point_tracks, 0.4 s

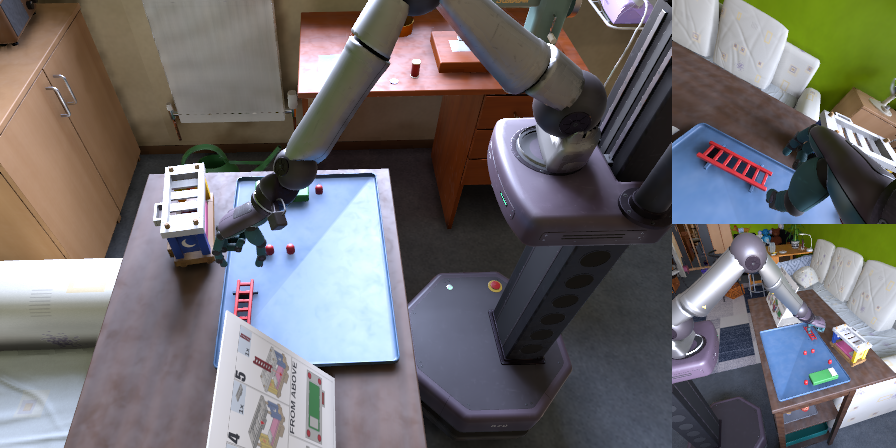R -188 74 956, -2 78 62, -100 1 -5, 35, tips 15 12 124, 15 81 125, 6 43 74, -10 40 66, -22 39 60. Base. Camera 872, -1 -63 -77
0: (233.5, 212.3, 0.881)
1: (254.0, 260.2, 0.957)
2: (226.1, 260.5, 0.955)
3: (0.015, 0.012, 0.124)
4: (0.015, 0.081, 0.125)
5: (0.006, 0.043, 0.074)
6: (-0.010, 0.040, 0.066)
7: (-0.022, 0.039, 0.060)
base: (0.000, 0.000, 0.000)

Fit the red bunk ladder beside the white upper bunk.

0: (235.9, 221.8, 0.903)
1: (255.8, 268.0, 0.979)
2: (228.6, 268.3, 0.977)
6: (-0.010, 0.040, 0.067)
7: (-0.021, 0.039, 0.060)
